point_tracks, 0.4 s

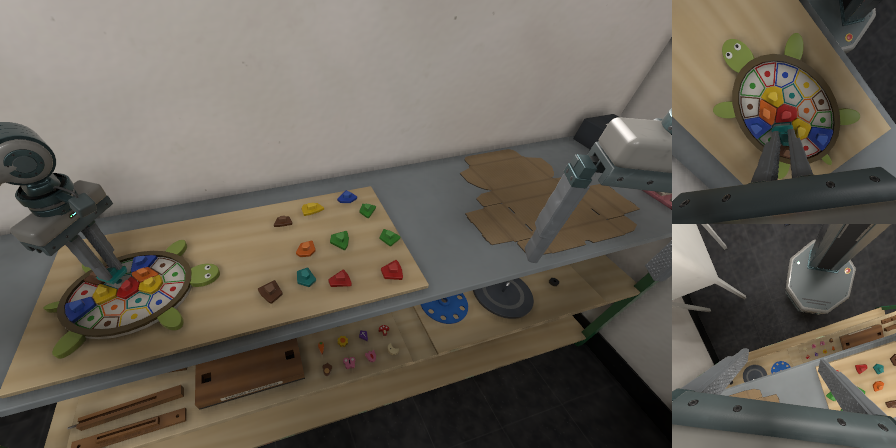R 315 42 391, 0 71 70, -98 -14 14, 128. L -443 87 629, 0 71 70, -27 67 -69, 15. Base. Camera 568, 0 -71 -71
0: (666.5, 177.0, 0.307)
1: (663.8, 267.1, 0.381)
2: (529.8, 248.1, 0.402)
10: (72.4, 223.8, 0.545)
11: (100.3, 274.8, 0.617)
12: (114.1, 260.8, 0.641)
base: (0.000, 0.000, 0.000)

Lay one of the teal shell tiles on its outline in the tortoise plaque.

0: (666.6, 177.0, 0.307)
1: (663.7, 267.1, 0.381)
2: (529.8, 248.0, 0.402)
10: (75.2, 226.4, 0.550)
11: (105.7, 273.4, 0.627)
12: (113.4, 265.5, 0.641)
